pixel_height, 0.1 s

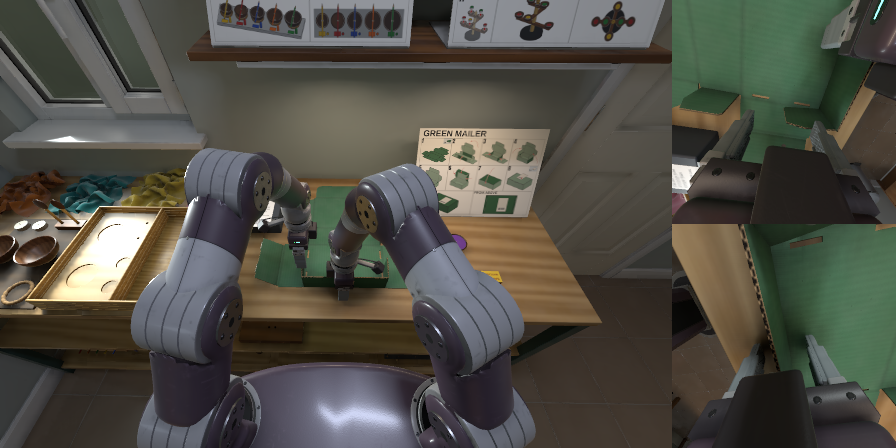R 20 728 375, 0 100 1, 0 -1 100, 60. L -97 664 454, 0 100 -1, -1 -1 -100, 81. Base. Head 0 50. Camera 748, 0 77 64, 100 0 0

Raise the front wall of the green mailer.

R342284020 L302252077502500500501 B500500500
